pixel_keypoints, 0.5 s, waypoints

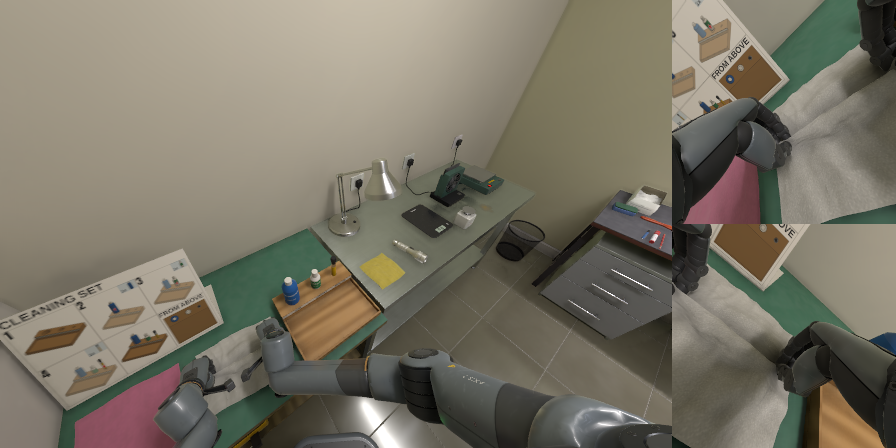R -215 391 739, 0 72 70, -55 -58 60, 0, tips 18 46 118, 25 59 123, 6 59 123, -14 58 121. L -371 459 664, -4 73 68, 54 58 -60, 0, tips 19 -46 118, 25 -58 123, 6 -56 123, -13 -57 121. Camera 803, 0 -73 -68

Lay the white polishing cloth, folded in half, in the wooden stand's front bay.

R426653496435678496433670496t504523488i498479492m500489497r500497500 L358711495376734495374724495t503475487i498522491m500510496r500504500
